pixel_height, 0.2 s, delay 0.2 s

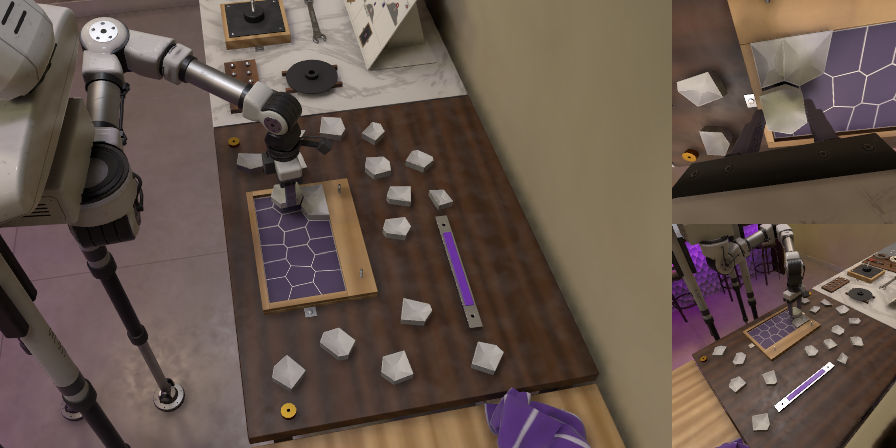R -103 1099 962, 0 100 0, 28 0 -96, 53. Base. Camera 1154, 0 78 62, 100 0 0

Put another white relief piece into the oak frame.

R287194038500500500490 B500500500
